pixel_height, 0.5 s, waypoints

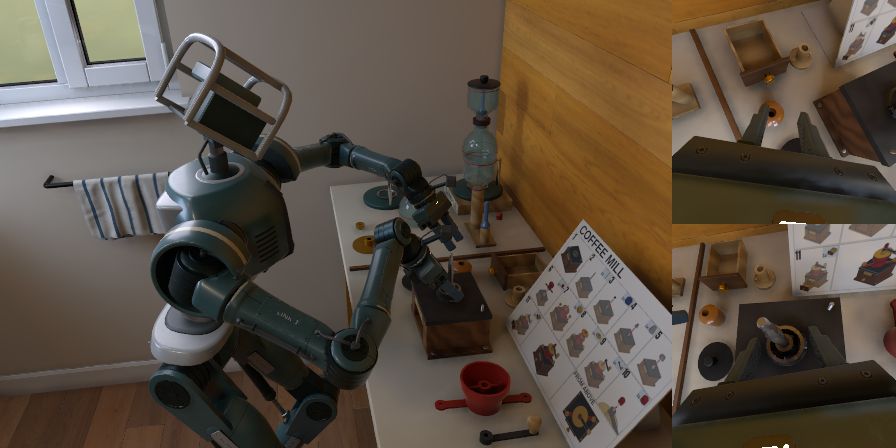R 204 810 1106, 61 77 17, 27 0 -96, 66. L 248 820 1310, 54 77 -33, -52 -1 -86, 40. Base. Camera 933, -3 50 87, 100 6 0

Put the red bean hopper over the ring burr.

R432282159501492500543 B500500500
